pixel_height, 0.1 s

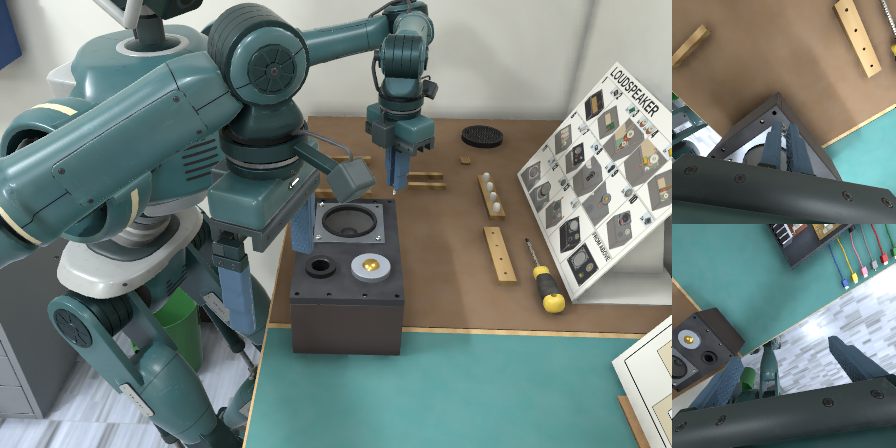R -56 347 415, 0 100 0, -38 0 -93, 110. L 101 492 838, 1 100 0, 62 -1 -79, 8. Base. Camera 656, 0 57 82, 100 0 0

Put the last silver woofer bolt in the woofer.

L380179169499476501492 B500500500
